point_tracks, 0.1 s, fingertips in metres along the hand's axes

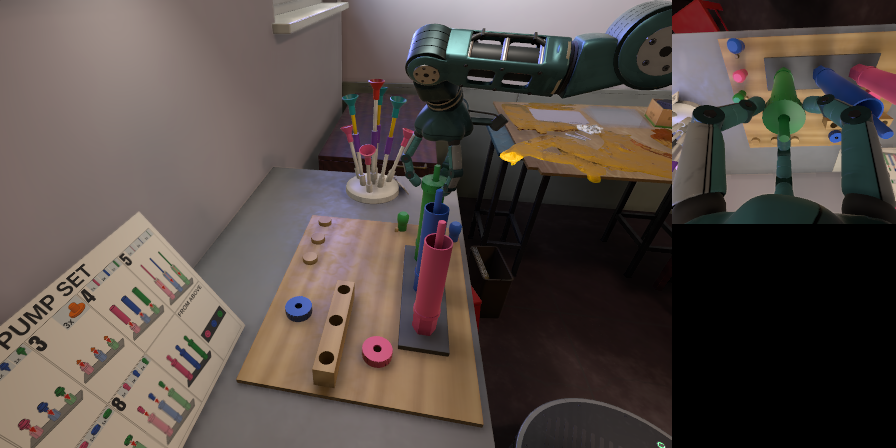R 191 -84 700, 2 83 56, -69 42 -59, 51, tips 0 -34 152, 30 17 152, -29 17 153. Base. Camera 549, -2 -83 -56
0: (443.3, 118.1, 0.632)
1: (443.3, 173.3, 0.721)
2: (424.0, 186.1, 0.679)
3 thumb: (0.000, -0.034, 0.152)
4 index: (0.030, 0.017, 0.152)
5 middle: (-0.029, 0.017, 0.153)
base: (0.000, 0.000, 0.000)

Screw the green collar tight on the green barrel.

0: (443.7, 118.2, 0.632)
1: (436.0, 171.3, 0.729)
2: (432.7, 188.6, 0.670)
3 thumb: (0.000, -0.036, 0.152)
4 index: (0.031, 0.018, 0.152)
5 middle: (-0.030, 0.017, 0.153)
